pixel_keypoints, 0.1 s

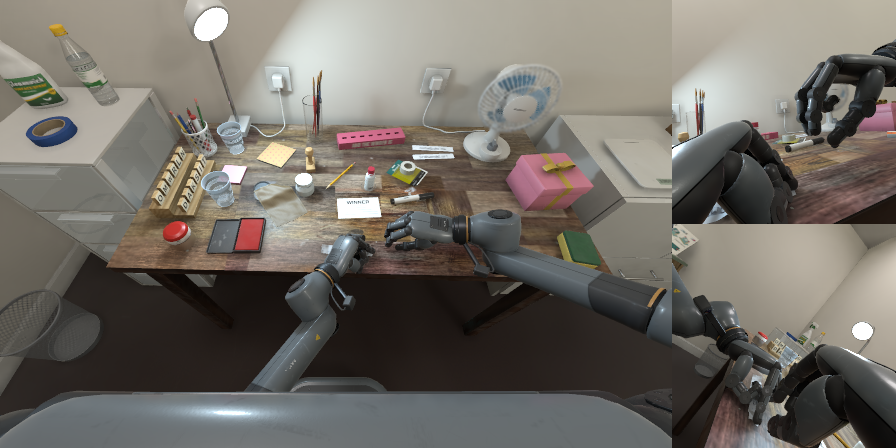R 146 48 657, -52 38 76, -82 -48 -32, 14, tips 17 31 124, 25 62 125, 6 62 125, -13 41 66. L 88 72 711, 68 8 73, -9 100 -3, 0, tips 24 -44 81, 23 -47 124, 6 -44 75, -13 -40 67. Base. Head 0 55. Camera 632, 0 -57 -82

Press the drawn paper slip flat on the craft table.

R597500500t500500500i500500500m500500500r500500500 L502540507532545506532534506t500500499i500500500m500500500r500500500 B500500500
